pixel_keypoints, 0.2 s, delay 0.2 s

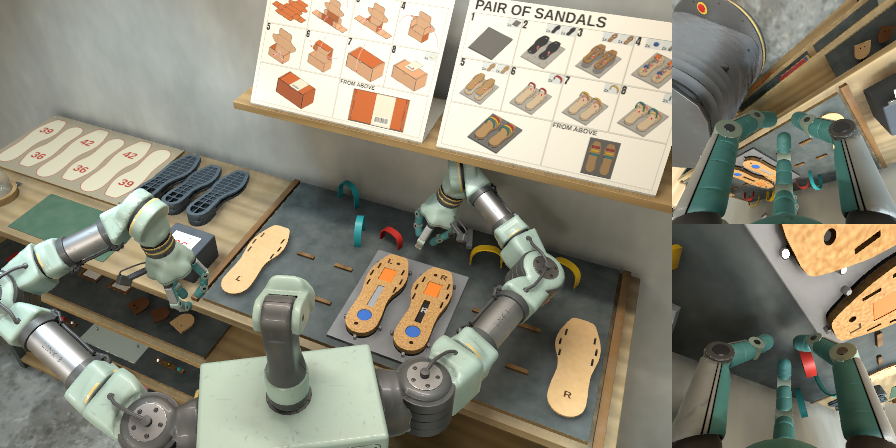R 219 38 1505, -25 63 74, -97 -20 -16, 27, tips 0 -23 146, 18 10 146, -18 11 146. L -300 148 1242, 19 69 70, -81 -29 50, 20, tips 0 18 147, 16 -9 147, -15 -9 147. Base. Camera 1076, -2 -76 -65

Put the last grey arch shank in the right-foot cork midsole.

R632458526635513518613508526t500501500i501501500m499500500 L331549500346600501361612499t500500500i500500500m500500500 B500500500
